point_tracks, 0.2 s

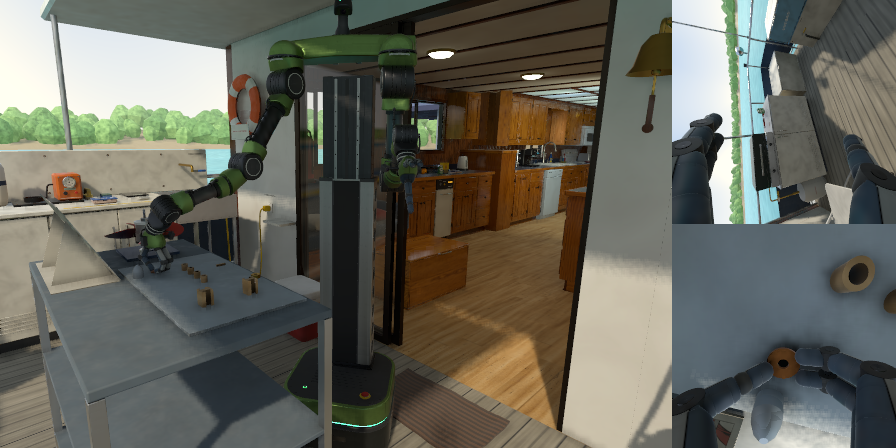R -621 165 1404, 0 98 20, 91 9 -40, 20, tips 0 -19 129, 12 19 131, -12 18 131. L 224 -108 1183, -1 54 -84, 0 84 54, 126, tips 0 75 145, 12 -74 147, -12 -74 147. Base. Camera 456, 0 -98 -20
0: (151.9, 236.9, 1.380)
1: (150.7, 269.9, 1.412)
2: (159.2, 271.5, 1.396)
3: (0.000, -0.019, 0.129)
4: (0.012, 0.019, 0.131)
5: (-0.012, 0.018, 0.131)
10: (406.4, 168.0, 1.284)
11: (409.7, 207.4, 1.223)
12: (414.8, 162.6, 1.143)
13: (0.000, 0.075, 0.145)
14: (0.012, -0.074, 0.147)
15: (-0.012, -0.074, 0.147)
base: (0.000, 0.000, 0.000)

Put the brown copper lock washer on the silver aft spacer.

0: (151.7, 232.7, 1.377)
1: (152.0, 266.2, 1.406)
2: (157.4, 267.1, 1.396)
3: (0.000, -0.016, 0.128)
4: (0.012, 0.015, 0.129)
5: (-0.012, 0.015, 0.130)
10: (406.5, 168.0, 1.284)
11: (409.7, 207.4, 1.223)
12: (414.9, 162.7, 1.143)
